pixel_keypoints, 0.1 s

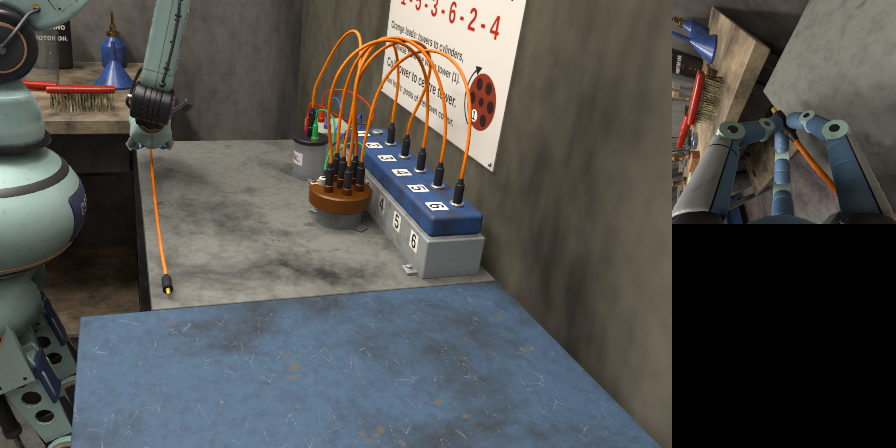R -426 -190 1512, -29 17 94, 10 98 -14, 9, tips 0 -10 144, 13 4 145, -13 5 145. Base. Camera 552, 8 -90 -42

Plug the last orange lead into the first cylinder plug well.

R320332497317353496318366497t500506497i486495493m515496492 B500500500
